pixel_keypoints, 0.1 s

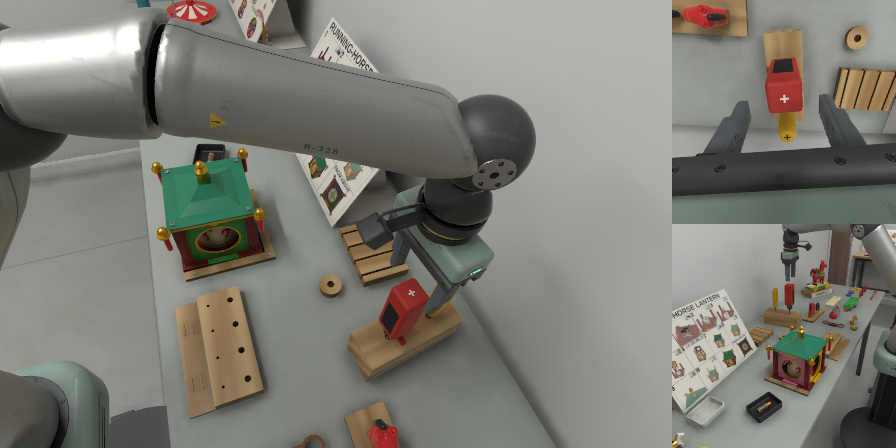R 102 72 486, -8 61 79, -48 -72 51, 66. Base. Camera 684, 8 -61 -79

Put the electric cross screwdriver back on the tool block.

R611482470603614475563534477
